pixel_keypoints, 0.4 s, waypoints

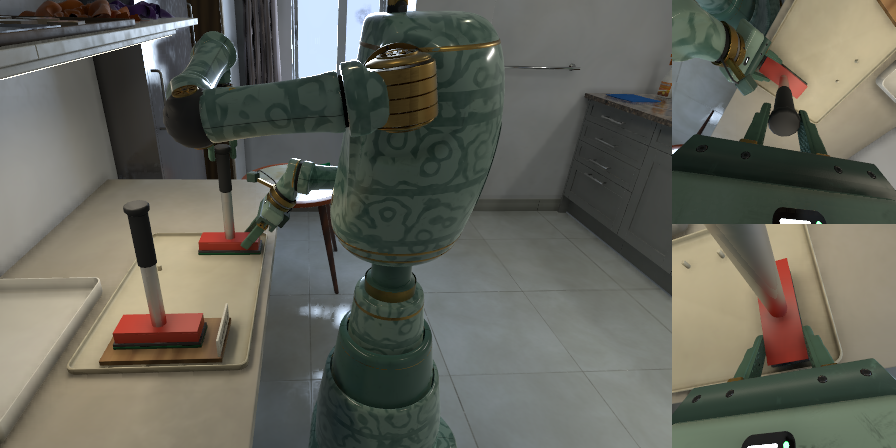R -218 34 1088, -64 70 32, -6 -46 89, 50. L -257 -158 988, -3 89 45, -89 18 -42, 37. Base. Camera 1427, 3 -89 -45

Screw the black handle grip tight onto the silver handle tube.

R441468501410528505414511497 L381314501379392520396396480
